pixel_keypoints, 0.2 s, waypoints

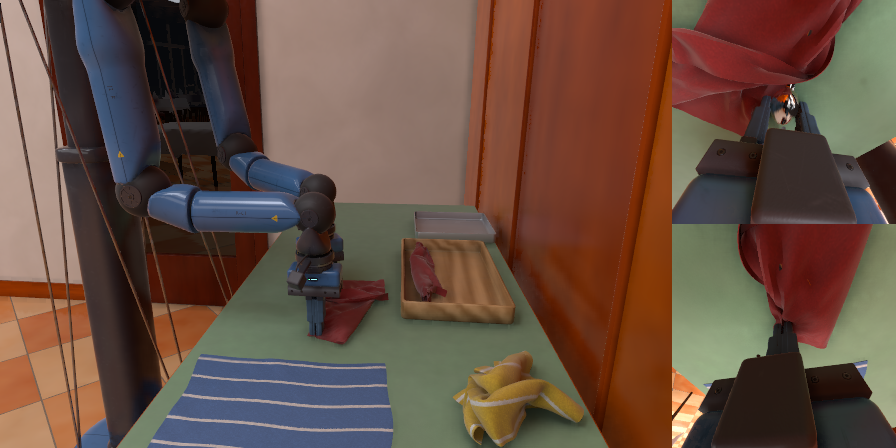R -36 194 925, 1 96 29, 99 3 -13, 2. L -34 147 1079, 1 96 29, -96 9 -27, 38. Base. Camera 468, -1 -96 -29

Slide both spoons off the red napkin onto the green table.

R478566501475654500484654501 L482518507472597508494592506 B500500500
